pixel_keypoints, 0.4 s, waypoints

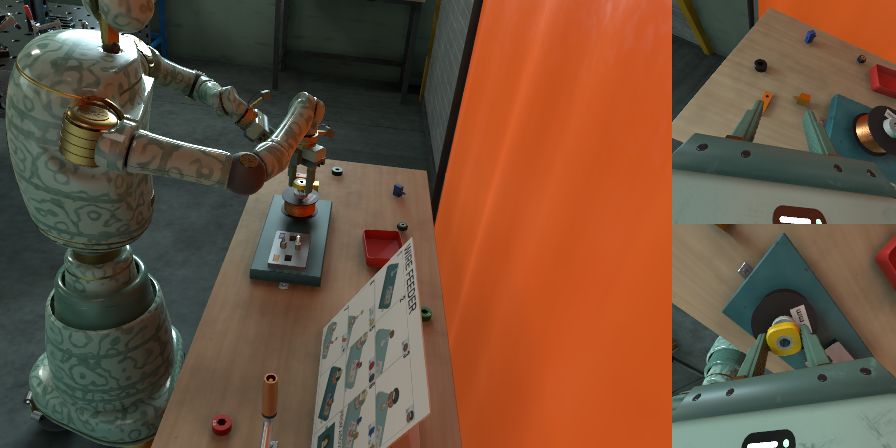R -94 -103 1563, -10 84 53, 82 37 -44, 45. L -155 -230 1734, 72 52 46, 14 54 -83, 56. Base. Camera 886, 9 -84 -54

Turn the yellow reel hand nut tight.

R467379500455435497472445503 L415345500 B500500500
